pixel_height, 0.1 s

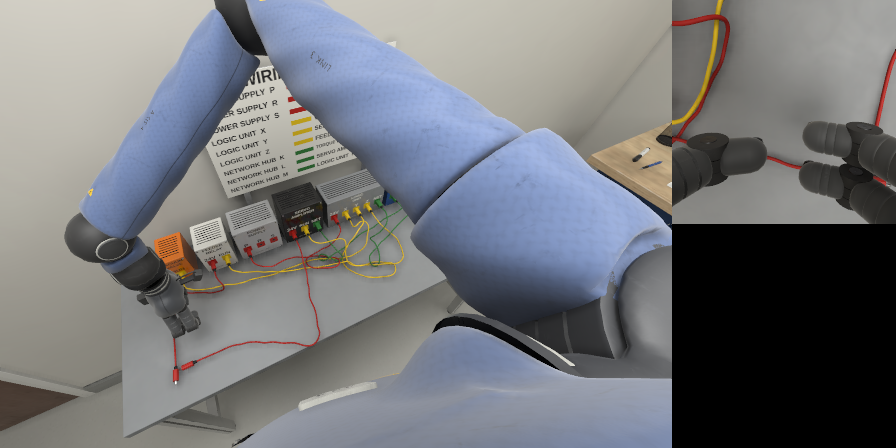R -390 729 284, -6 100 6, 46 8 -88, 22, tips 0 -23 159, 15 21 160, -15 22 160. Base. Head -26 52. Camera 829, 0 79 62, 100 0 0

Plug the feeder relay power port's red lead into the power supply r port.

R181320100498458499499t500500500i500500500m500501500 B500500500 E500500
